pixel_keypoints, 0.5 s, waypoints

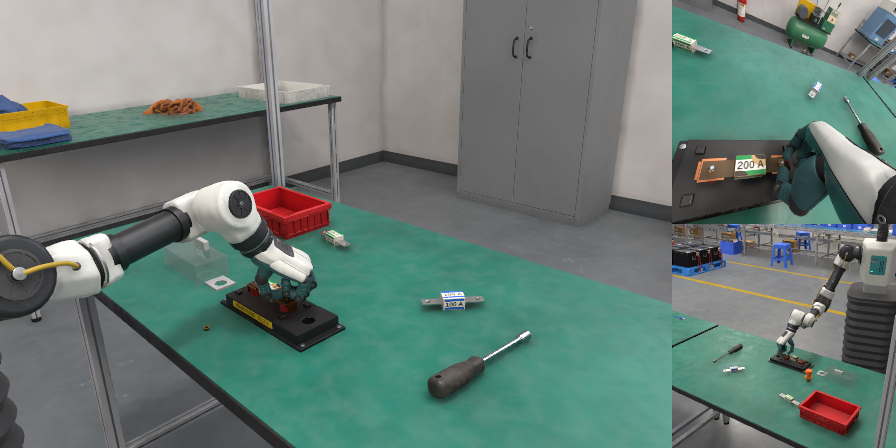R -87 134 997, -9 87 48, 97 -2 22, 2, tips 17 34 106, 18 60 108, 6 43 70, -10 40 62, -22 39 55. Base. Camera 513, -4 -94 -35

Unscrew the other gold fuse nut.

R452526503444612506454616497t501509496i502489495m500500501r500500502l501500502 B500500500
